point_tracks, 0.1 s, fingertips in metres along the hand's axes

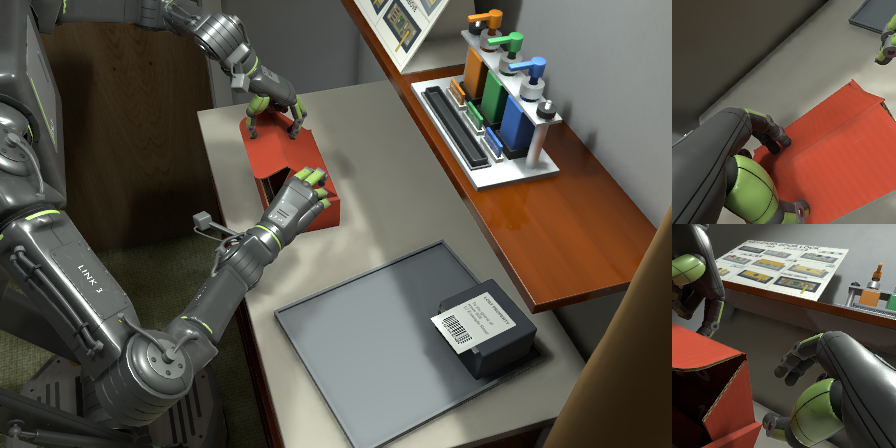R -47 -56 1213, 36 -18 92, 48 -81 -34, 38, tips 15 20 124, 24 74 125, 6 73 125, -10 41 65, -21 39 59. L -121 -177 1303, -14 71 69, -95 10 -29, 60, tips 15 -9 124, 24 -84 126, 6 -84 125, -10 -40 66, -22 -39 59. Base. Camera 1781, 1 -69 -72
0: (279.5, 201.6, 1.103)
1: (301.1, 204.8, 1.223)
2: (316.3, 178.0, 1.203)
3 thumb: (0.015, 0.020, 0.124)
4 index: (0.024, 0.074, 0.125)
5 middle: (0.006, 0.073, 0.125)
6 ring: (-0.010, 0.041, 0.065)
7 little: (-0.021, 0.039, 0.059)
10: (277.0, 77.0, 1.220)
11: (251.5, 131.9, 1.291)
12: (292.2, 129.5, 1.314)
13 thumb: (0.015, -0.009, 0.124)
14 index: (0.024, -0.084, 0.126)
15 middle: (0.006, -0.084, 0.125)
16 ring: (-0.010, -0.040, 0.066)
17 little: (-0.022, -0.039, 0.059)
base: (0.000, 0.000, 0.000)

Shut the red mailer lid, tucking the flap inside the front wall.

0: (282.9, 205.4, 1.080)
1: (304.4, 208.3, 1.200)
2: (320.0, 181.0, 1.180)
3 thumb: (0.015, 0.021, 0.124)
5 middle: (0.006, 0.074, 0.125)
6 ring: (-0.010, 0.041, 0.066)
10: (273.1, 80.6, 1.222)
11: (252.3, 136.1, 1.298)
12: (292.9, 131.2, 1.317)
13 thumb: (0.016, -0.010, 0.124)
14 index: (0.023, -0.083, 0.126)
15 middle: (0.007, -0.083, 0.125)
17 little: (-0.021, -0.039, 0.059)
